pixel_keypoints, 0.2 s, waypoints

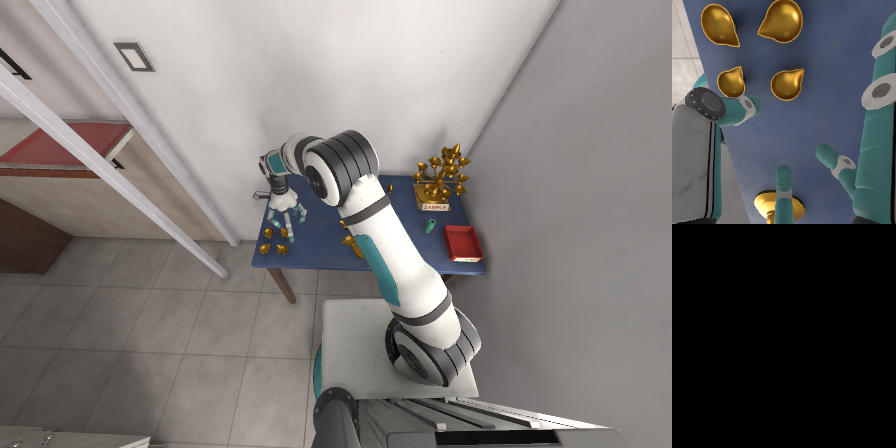R -186 -17 890, 5 68 73, 85 -42 33, 70, tips 0 -45 147, 110 -36 132, 24 34 146, -25 34 146, -110 -36 132. Base. Camera 845, 0 -55 -84

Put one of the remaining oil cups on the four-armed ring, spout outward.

R441464530437506521459489531t500501500i503499497m502502500r499502500l498499498 B500500500
